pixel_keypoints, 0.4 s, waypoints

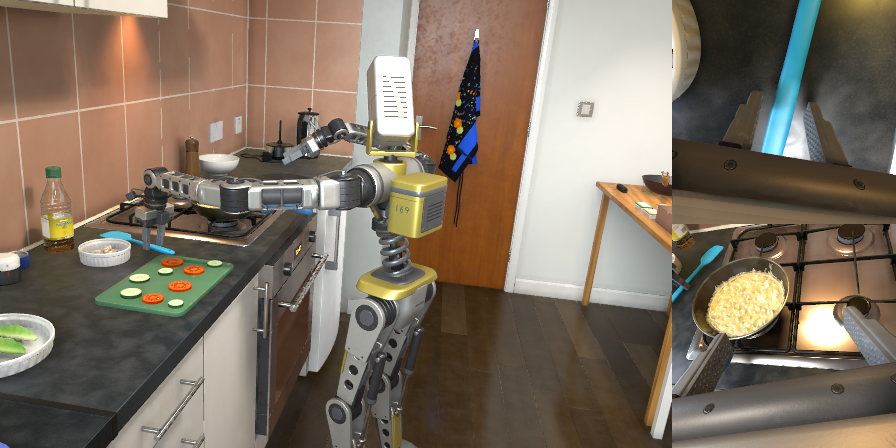R -176 -236 2091, -88 47 9, -6 -29 96, 110. L -554 59 1781, -16 93 34, 51 -22 83, 42. Base. Camera 618, 6 -96 -29

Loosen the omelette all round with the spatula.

R479376500 L327475491321514502306521502 B500500500
